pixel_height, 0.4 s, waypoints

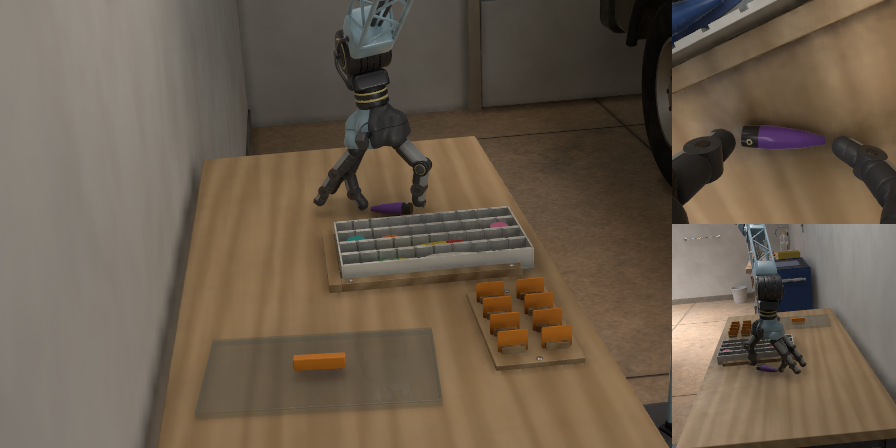R 48 690 1772, 11 99 -4, -93 12 36, 87, tips 0 -56 176, 30 124 157, 0 54 178, -30 125 157. Camera 723, -3 38 92, 100 7 0

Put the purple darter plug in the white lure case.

R388199027500500500496t500502500i500501500m500498500r500499500
